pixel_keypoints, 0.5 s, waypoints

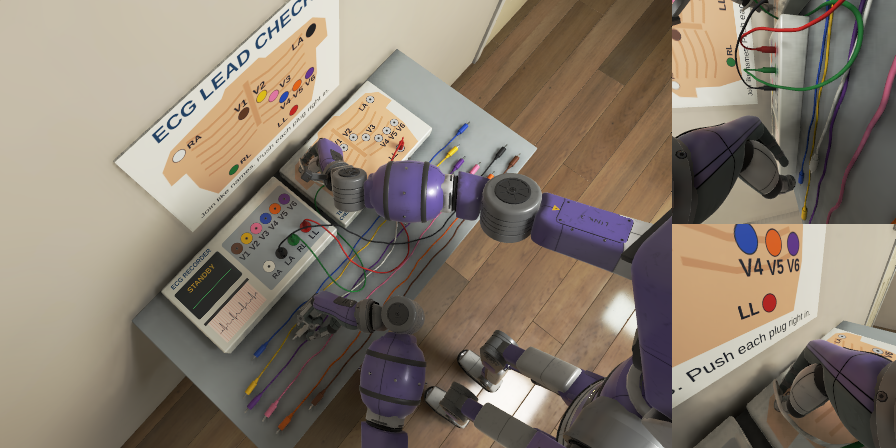R -73 -139 1075, -57 15 81, 22 -92 33, 0, tips 13 35 125, 16 56 126, 7 45 63, -10 43 56. L -62 221 974, -63 66 40, 67 73 -14, 6, tips 15 -32 124, 15 -62 126, 7 -44 74, -10 -40 66. Base. Camera 1054, -1 -29 -96

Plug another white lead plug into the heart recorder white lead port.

R497391507468416507469409505t505532485i506470484m500500500r500500500 L506604500475663500465646501t500500500i500500500m500500499r500500500 B500500500
